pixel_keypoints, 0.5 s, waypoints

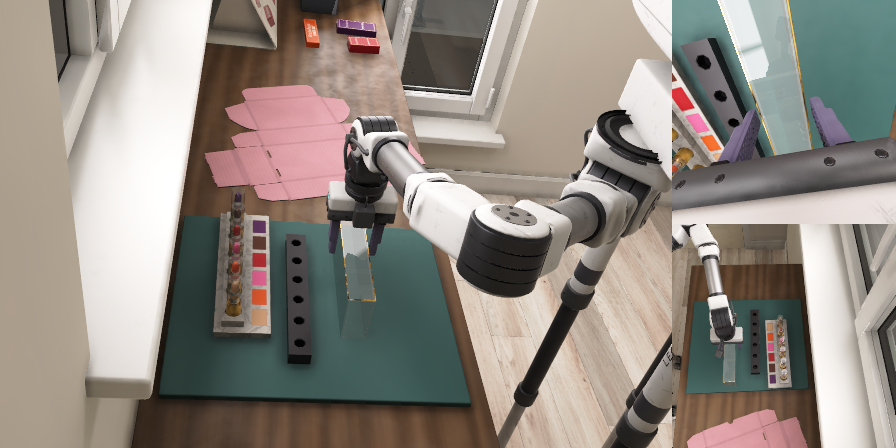R 29 38 1275, -14 76 63, 99 6 14, 60. Base. Camera 1723, 13 -76 -63

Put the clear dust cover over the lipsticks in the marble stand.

R529450501496529500538533500 B500500500
